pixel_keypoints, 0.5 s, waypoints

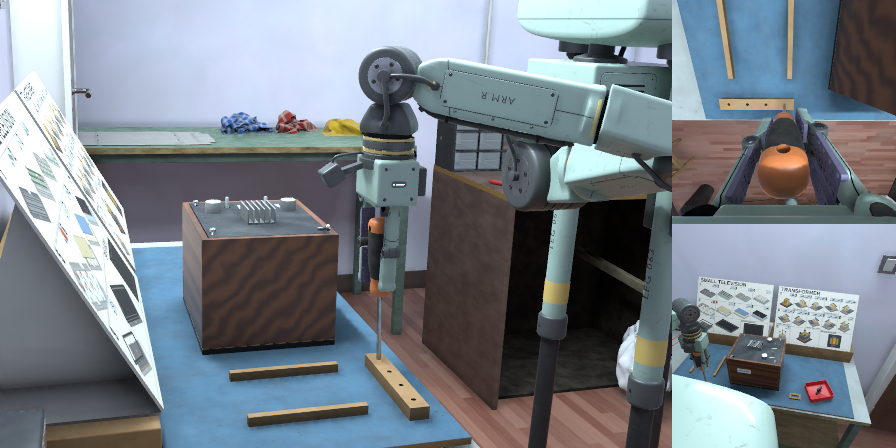R 58 61 1021, -4 97 23, -29 -23 93, 29. Base. Camera 441, 4 -97 -24

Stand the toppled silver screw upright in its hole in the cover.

R548431499554583489535558510 B500500500
